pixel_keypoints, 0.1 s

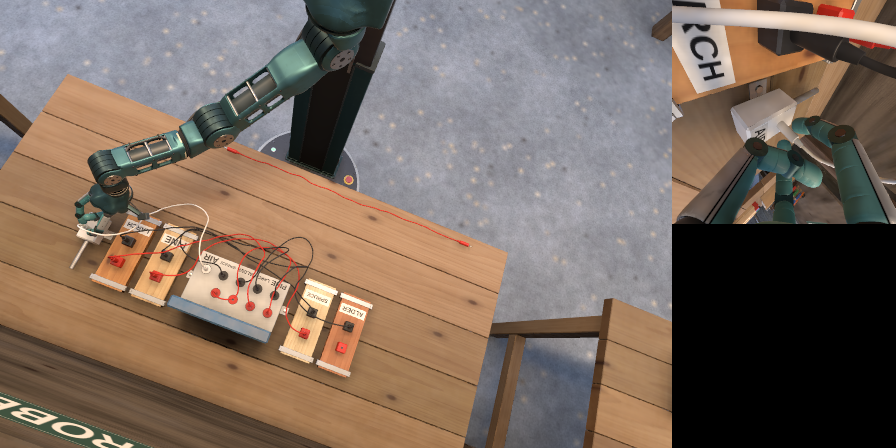R -654 2 1085, -68 62 40, -38 17 -91, 29, tips 0 29 107, 17 10 152, -17 10 152. Base. Camera 1194, 16 -27 -95

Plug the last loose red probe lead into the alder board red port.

R282443483267486479253489484t500500500i500500500m500501499 B500500500
